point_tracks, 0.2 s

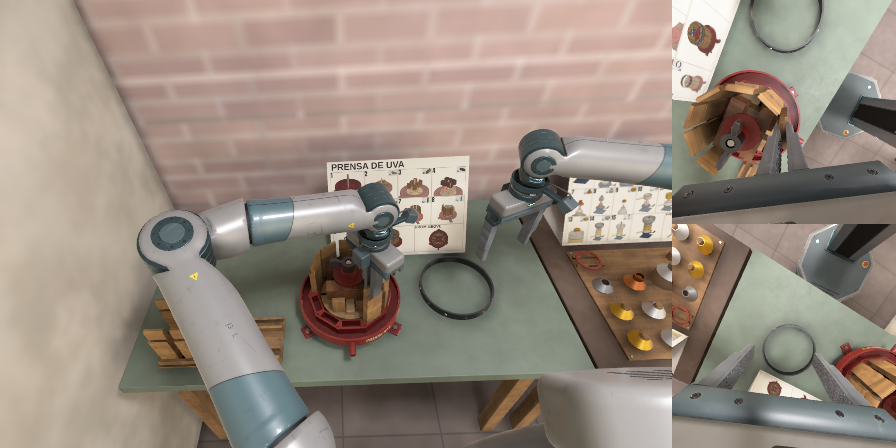R 389 51 873, 5 70 71, -93 30 -23, 108. L 84 150 864, 5 70 71, 60 55 -58, 9. Base. Camera 925, -5 -70 -71
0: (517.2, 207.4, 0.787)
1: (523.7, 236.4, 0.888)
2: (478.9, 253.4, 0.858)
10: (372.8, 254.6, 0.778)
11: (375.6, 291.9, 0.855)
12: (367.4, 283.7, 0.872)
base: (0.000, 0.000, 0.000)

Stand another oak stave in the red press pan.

0: (517.2, 207.4, 0.787)
1: (523.7, 236.4, 0.888)
2: (478.9, 253.5, 0.858)
10: (372.4, 256.7, 0.784)
11: (373.9, 292.3, 0.864)
12: (368.3, 286.7, 0.875)
